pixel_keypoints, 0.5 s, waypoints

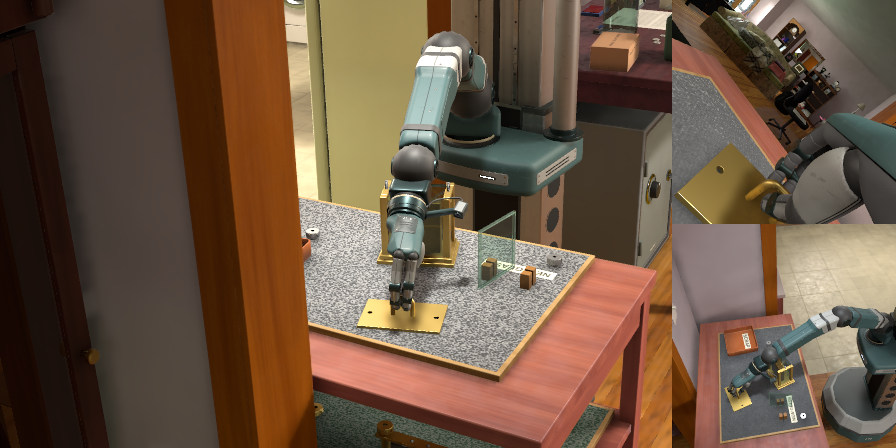R 108 123 1708, -8 99 12, -19 10 -98, 6, tips 15 35 124, 21 56 124, 4 55 125. Base. Camera 897, -5 -90 -43

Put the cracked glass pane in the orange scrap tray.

R573499499569607505564615493t500490500i500511501m500514500 B500500500
